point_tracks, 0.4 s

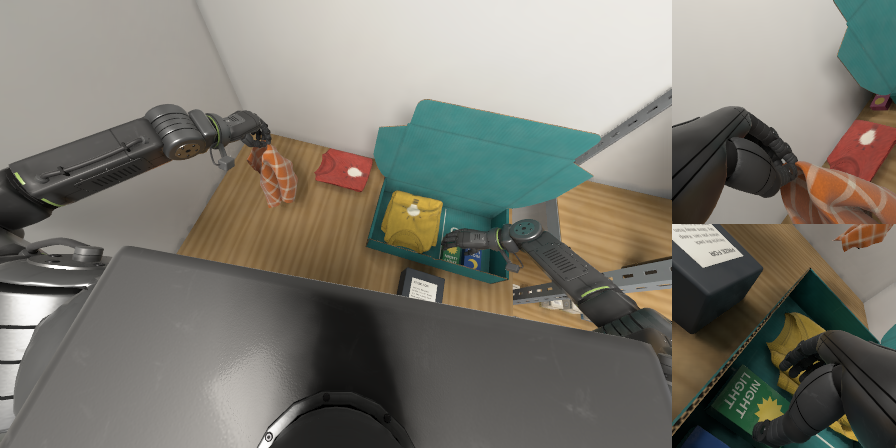R 396 87 738, 0 40 92, -95 -28 12, 57, tips 13 5 105, 18 74 105, 3 75 105, -10 75 102, -23 77 91. L -179 -201 556, 16 15 98, -58 81 -2, 0, tips 13 -38 102, 18 -47 105, 3 -45 104, -11 -42 102, -23 -44 92. Base. Camera 1575, 0 -41 -91
0: (476.0, 236.6, 0.629)
1: (467.0, 252.7, 0.734)
2: (443.2, 245.8, 0.743)
3: (0.013, 0.005, 0.105)
4: (0.018, 0.074, 0.105)
5: (0.003, 0.075, 0.105)
6: (-0.010, 0.075, 0.102)
7: (-0.023, 0.077, 0.091)
10: (233.7, 111.4, 0.439)
11: (260.6, 145.3, 0.556)
12: (265.3, 138.8, 0.557)
13: (0.013, -0.038, 0.102)
14: (0.018, -0.047, 0.105)
15: (0.003, -0.045, 0.104)
16: (-0.011, -0.042, 0.102)
17: (-0.023, -0.044, 0.092)
base: (0.000, 0.000, 0.000)

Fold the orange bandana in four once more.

0: (480.6, 232.5, 0.596)
1: (469.0, 250.2, 0.702)
2: (445.2, 242.1, 0.711)
3: (0.012, 0.005, 0.105)
4: (0.018, 0.072, 0.105)
5: (0.003, 0.074, 0.105)
6: (-0.010, 0.073, 0.102)
7: (-0.023, 0.075, 0.092)
10: (257.5, 103.2, 0.436)
11: (276.8, 145.1, 0.548)
12: (283.2, 140.1, 0.550)
13: (0.015, -0.051, 0.096)
14: (0.017, -0.036, 0.101)
15: (0.004, -0.042, 0.102)
16: (-0.011, -0.043, 0.102)
17: (-0.023, -0.043, 0.092)
